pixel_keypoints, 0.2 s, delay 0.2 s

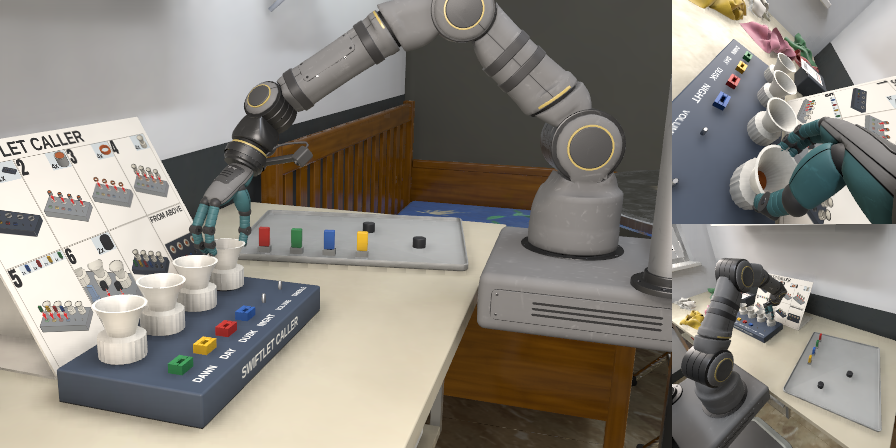R -160 28 1066, -1 97 24, -66 18 -73, 50, tips 13 8 104, 20 70 105, 5 71 105. Base. Camera 395, 1 -97 -24

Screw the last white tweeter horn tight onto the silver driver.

R388408503410530478372529527t501510499i499495500m500495499 B500500500
